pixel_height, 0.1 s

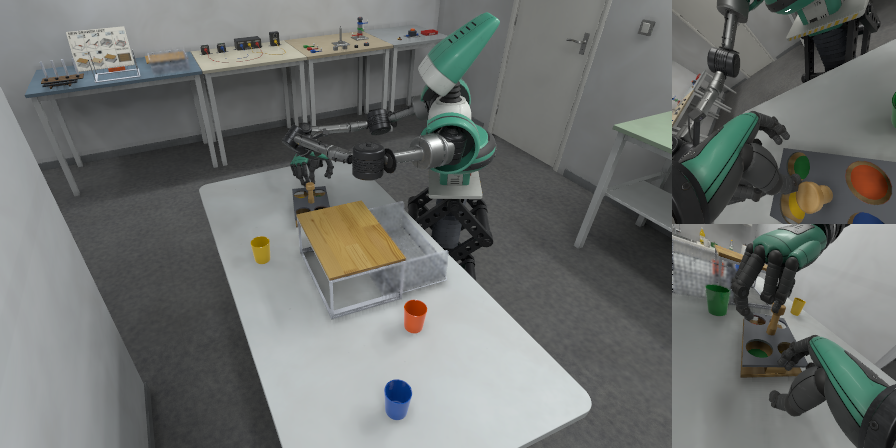R -123 884 1507, 23 90 -37, -34 -28 -90, 41, tips 15 19 124, 24 74 125, 6 75 126, -10 41 66, -22 39 59. L -72 814 1416, 0 100 0, -73 0 -68, 55, tips 14 -9 124, 24 -79 126, 6 -79 126, -10 -40 66, -22 -39 60. Base. Camera 930, -1 59 81, 100 2 0

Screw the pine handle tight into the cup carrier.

R308182039502501499494t500500500i500501501m500491497r500500500l501500500 L320178113500499499508t503506500i500500500m500500500r500500500l500500500 B500500500
